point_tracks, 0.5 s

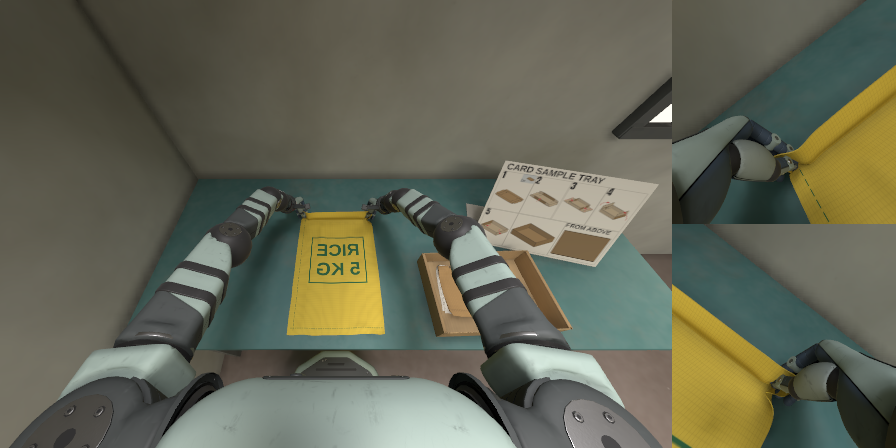R 124 -29 897, -28 65 70, -1 -73 68, 0, tips 13 44 103, 20 45 106, 3 38 105, -11 38 102. L -124 -34 902, 28 65 71, -1 74 -67, 0, tips 11 -39 104, 18 -41 105, 3 -42 107, -11 -38 103. Base. Head 0 55. Camera 1547, 0 -57 -82
0: (379.0, 192.9, 0.812)
1: (366.5, 217.4, 0.890)
2: (366.0, 213.8, 0.903)
3: (0.013, 0.044, 0.103)
4: (0.020, 0.045, 0.106)
5: (0.003, 0.038, 0.105)
6: (-0.011, 0.038, 0.102)
10: (291.1, 191.9, 0.817)
11: (303.5, 216.2, 0.895)
12: (304.1, 212.6, 0.909)
13: (0.011, -0.039, 0.104)
14: (0.018, -0.041, 0.105)
15: (0.003, -0.042, 0.107)
16: (-0.011, -0.038, 0.103)
base: (0.000, 0.000, 0.000)
head: (0.000, 0.959)

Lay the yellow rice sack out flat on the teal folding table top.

0: (381.8, 193.2, 0.813)
1: (367.3, 217.3, 0.888)
2: (366.7, 213.6, 0.902)
3: (0.020, 0.080, 0.075)
4: (0.013, 0.014, 0.088)
5: (0.005, 0.026, 0.096)
10: (288.0, 192.0, 0.817)
11: (302.5, 215.9, 0.893)
12: (303.1, 212.2, 0.907)
13: (0.020, -0.077, 0.075)
14: (0.014, -0.015, 0.089)
15: (0.005, -0.026, 0.096)
